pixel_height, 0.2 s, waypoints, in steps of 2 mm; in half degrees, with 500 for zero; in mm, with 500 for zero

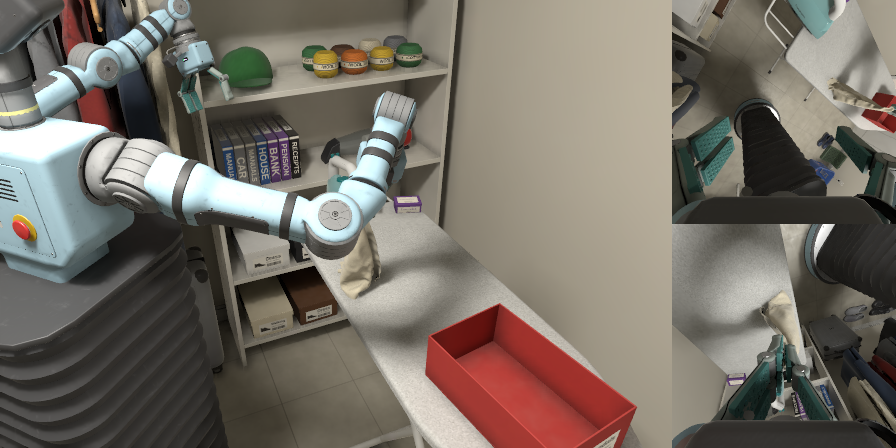R 52 502 908, -18 94 30, -98 -15 -12, 2. L -318 388 1230, 28 93 -21, 80 -35 -48, 120. Camera 1624, -1 52 86, 100 3 0

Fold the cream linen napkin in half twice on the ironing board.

R373223547489499501501 L212105618
